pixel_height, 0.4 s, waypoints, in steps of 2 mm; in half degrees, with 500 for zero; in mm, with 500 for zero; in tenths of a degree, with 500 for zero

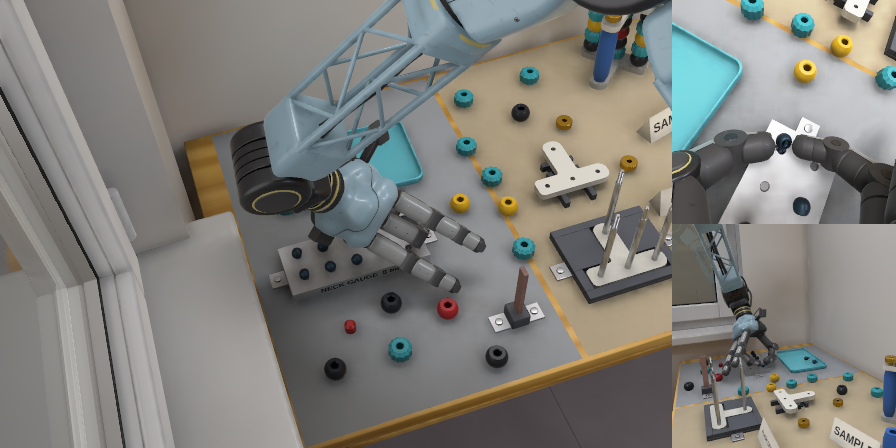R 21 908 721, 53 78 33, 64 -12 -76, 14, tips 0 -20 158, 30 118 163, 0 17 160, -30 119 162. Base. Camera 1715, -6 78 62, 100 8 0

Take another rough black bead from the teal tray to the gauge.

R402213410499510501501t500500500i500505495m500500500r500506495 B500500500
